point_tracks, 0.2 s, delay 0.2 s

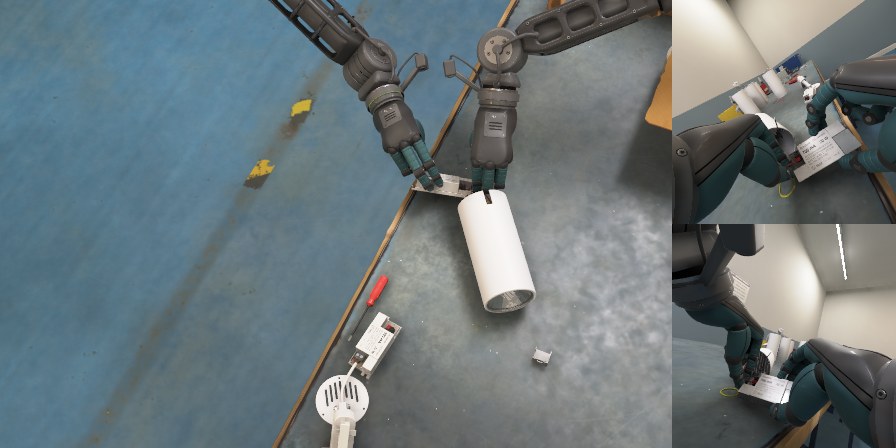R 158 -77 1545, 50 83 26, -8 35 -93, 34, tips 15 22 124, 24 71 125, 7 71 125, -10 43 56. L 233 -59 1535, 0 72 69, 13 -69 72, 0, tips 15 -40 124, 16 -54 126, 6 -44 74, -10 -40 66. Base. Camera 1352, -8 -49 -87
0: (396.3, 113.4, 1.514)
1: (431.0, 171.2, 1.571)
2: (431.4, 181.1, 1.520)
3: (0.015, 0.022, 0.124)
4: (0.024, 0.071, 0.125)
5: (0.007, 0.071, 0.125)
6: (-0.010, 0.043, 0.056)
10: (485.8, 128.8, 1.452)
11: (477.6, 183.0, 1.542)
12: (477.4, 191.0, 1.528)
13: (0.015, -0.040, 0.124)
14: (0.016, -0.054, 0.126)
15: (0.006, -0.044, 0.074)
16: (-0.010, -0.040, 0.066)
base: (0.000, 0.000, 0.000)

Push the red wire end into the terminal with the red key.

0: (396.3, 113.3, 1.514)
1: (431.0, 172.4, 1.564)
2: (431.4, 179.5, 1.528)
3: (0.016, 0.052, 0.114)
4: (0.022, 0.056, 0.122)
5: (0.006, 0.057, 0.120)
10: (485.6, 128.9, 1.453)
11: (477.4, 183.0, 1.543)
12: (477.2, 191.1, 1.529)
13: (0.015, -0.045, 0.124)
14: (0.017, -0.049, 0.125)
15: (0.006, -0.044, 0.075)
